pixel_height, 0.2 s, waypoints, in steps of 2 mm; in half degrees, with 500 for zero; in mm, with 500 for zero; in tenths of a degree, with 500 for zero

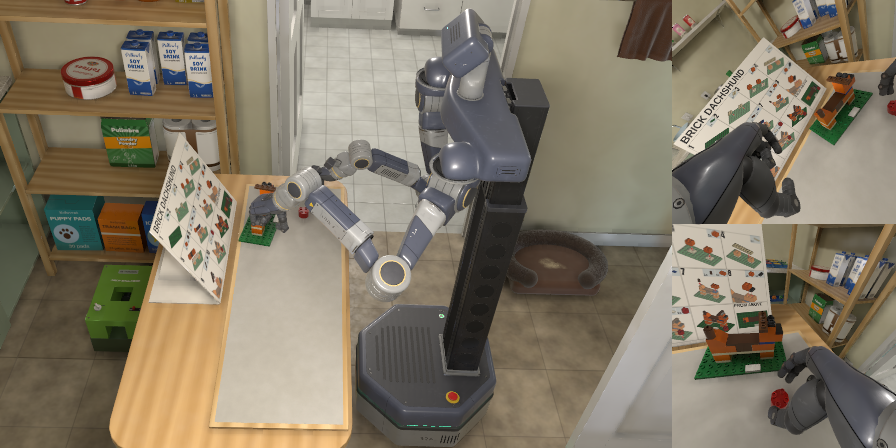R -42 1330 1552, -31 88 -37, -77 0 63, 42, tips 15 18 124, 24 75 125, 6 75 125, -10 40 66, -22 39 59. L -127 1213 1312, 0 100 1, 86 0 -51, 23, tips 17 -20 106, 17 -74 108, 7 -43 74, -10 -40 66, -21 -39 60. Base. Camera 2253, 3 67 74, 100 -4 0

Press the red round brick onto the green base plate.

R303203458500501500499t500500500i500500500m500500500r500500500l500500500 L269225520500500500499t500499500i500501500m500500500r500500500l500500500 B500500500
